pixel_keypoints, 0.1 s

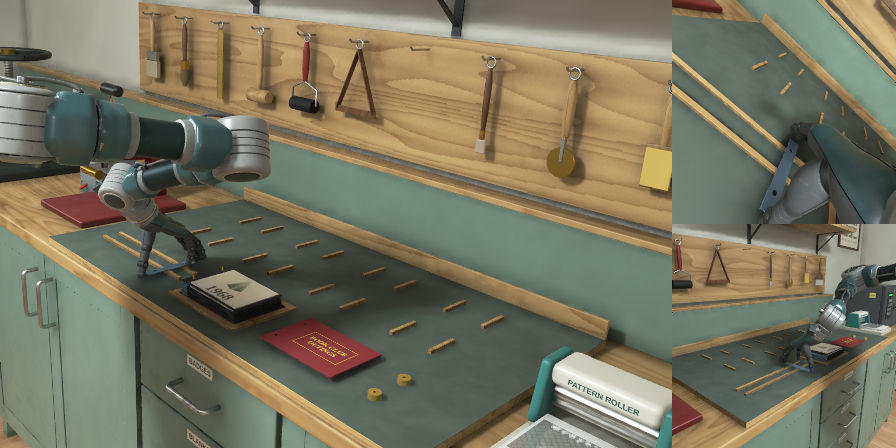R -363 87 1526, -5 94 32, 64 -22 73, 96, tips 15 -9 124, 24 127 113, 4 126 120, -15 127 112, -28 76 109. Base. Camera 612, 6 -95 -31

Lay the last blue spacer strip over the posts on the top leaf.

R329481503309571503352550503t500499500i500500500m500500500r500500500l501500500 B500500500
